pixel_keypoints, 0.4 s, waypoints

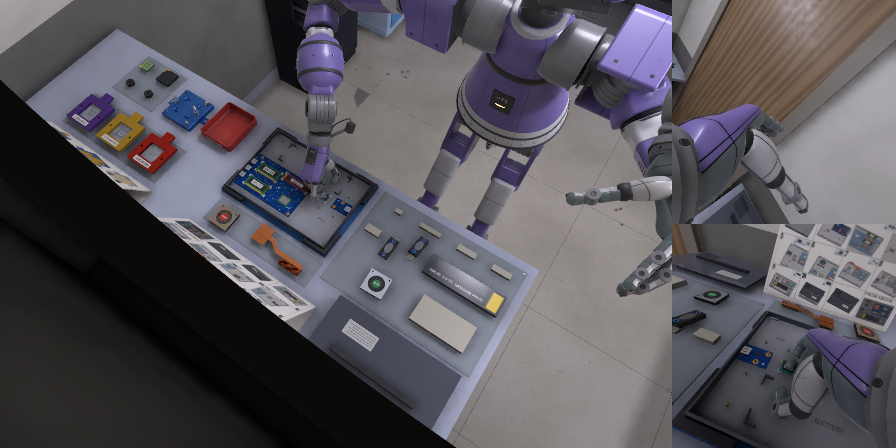R -18 -90 1245, 35 53 77, -58 77 -27, 16, tips 17 25 107, 17 68 108, 7 43 74, -10 40 65. L 318 18 553, -91 41 10, -34 -86 38, 96, tips 15 12 123, 21 -106 124, 4 -106 125, -13 -107 122. Base. Camera 1089, -3 -44 -90

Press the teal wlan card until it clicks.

R475409507497441508488460506t500500499i500501500m500500500r500500501 L858459500
